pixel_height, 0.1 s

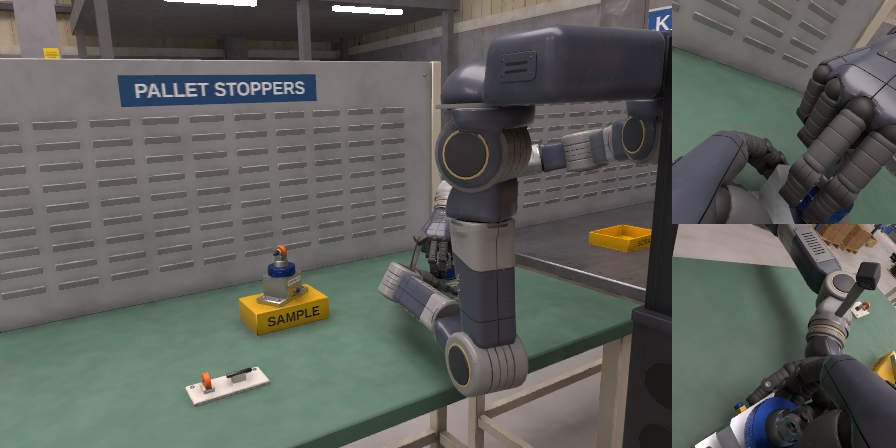R 243 380 1184, 1 100 0, -52 0 -86, 51, tips 14 13 124, 24 80 125, 6 80 125, -10 40 59, -21 39 54. L 226 418 1174, 79 42 44, 49 0 -87, 58, tips 15 -10 124, 24 -83 125, 6 -84 126, -10 -43 56, -22 -42 51. Base. Camera 455, -1 22 98, 100 4 0

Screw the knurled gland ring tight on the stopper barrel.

R444267075501552500485t503532493i498483497m500482495r500501499l500500499 L437284037500500500485t503468494i498519497m500517497r500500500l500500500 B500500500
